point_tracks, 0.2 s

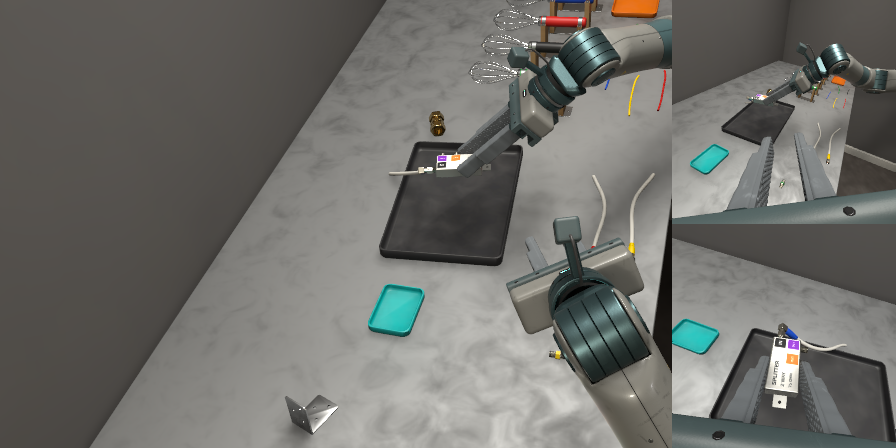R 217 -107 1439, -61 54 57, 12 -65 75, 39. L 258 22 1053, 5 -31 95, 90 -39 -17, 28. Camera 1011, -15 -76 -64
0: (519.7, 113.9, 1.370)
1: (466.2, 169.3, 1.417)
2: (466.6, 148.0, 1.461)
10: (568.7, 278.0, 0.939)
11: (566.7, 233.8, 1.049)
12: (529.4, 249.2, 1.057)

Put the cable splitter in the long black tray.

0: (521.5, 156.2, 1.392)
1: (468.6, 207.5, 1.442)
2: (468.9, 188.9, 1.479)
10: (568.8, 277.9, 0.939)
11: (566.9, 233.6, 1.049)
12: (529.5, 249.1, 1.057)
